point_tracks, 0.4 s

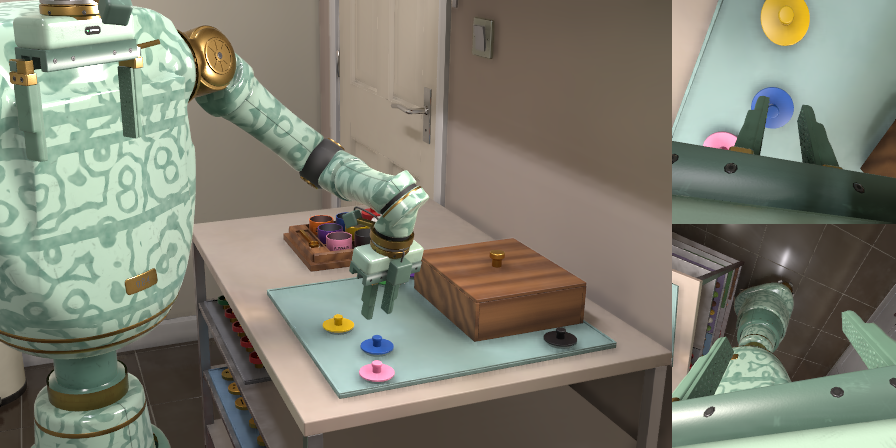R -252 -89 871, 0 95 32, -57 26 -78, 110. L 69 140 1437, -13 85 50, 83 -18 53, 30. Base. Camera 670, -1 -95 -32
0: (73.7, 13.6, 0.832)
1: (134.2, 124.1, 0.921)
2: (31.3, 148.0, 0.820)
10: (388.5, 246.4, 1.376)
11: (388.6, 303.3, 1.450)
12: (364.3, 310.4, 1.424)
base: (0.000, 0.000, 0.000)

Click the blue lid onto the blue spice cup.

0: (73.6, 13.4, 0.832)
1: (134.2, 123.8, 0.921)
2: (31.3, 147.8, 0.820)
10: (388.8, 250.4, 1.362)
11: (388.7, 308.0, 1.435)
12: (364.3, 315.1, 1.408)
